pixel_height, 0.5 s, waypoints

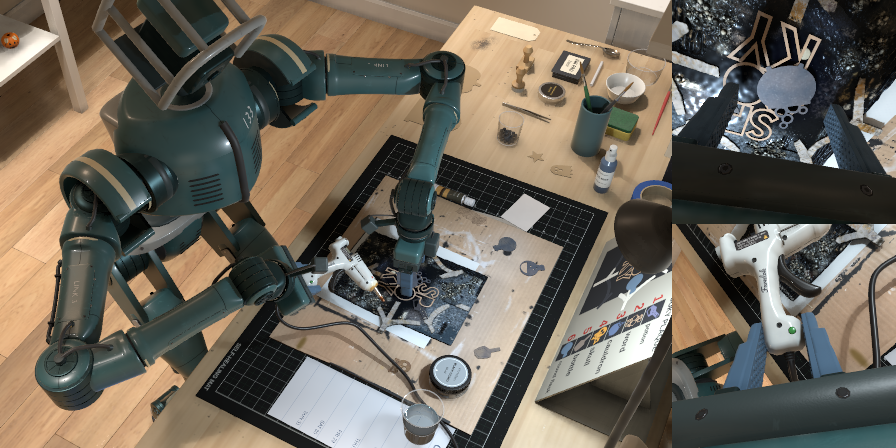R -55 1208 954, 38 72 58, 47 39 -79, 32. L 143 1309 1050, 4 100 -2, 33 0 94, 78. Base. Camera 1345, 0 74 67, 100 0 0

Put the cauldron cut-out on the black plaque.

R307279138500500500468 L416235146500496500532 B500500500
